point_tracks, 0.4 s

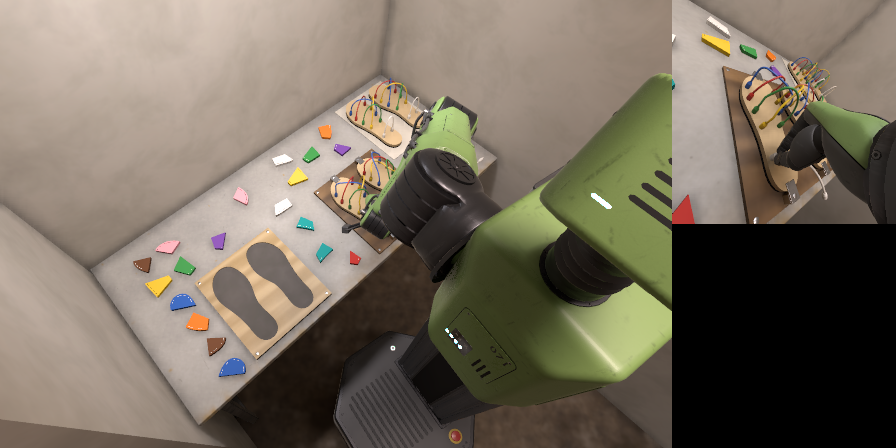R 113 -13 1218, 13 44 89, 1 -90 44, 0, tips 15 38 125, 17 52 126, 6 44 66, -10 41 59. Base. Camera 1105, 1 -49 -87
0: (371.5, 198.3, 1.111)
1: (373.8, 221.6, 1.213)
2: (373.6, 215.5, 1.222)
3: (0.015, 0.038, 0.125)
4: (0.017, 0.052, 0.126)
5: (0.006, 0.044, 0.066)
6: (-0.010, 0.041, 0.059)
base: (0.000, 0.000, 0.000)

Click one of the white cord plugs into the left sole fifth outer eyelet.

0: (371.0, 197.6, 1.109)
1: (373.4, 221.0, 1.211)
2: (373.3, 214.8, 1.220)
3: (0.015, 0.045, 0.123)
4: (0.017, 0.046, 0.124)
5: (0.006, 0.044, 0.068)
6: (-0.010, 0.041, 0.061)
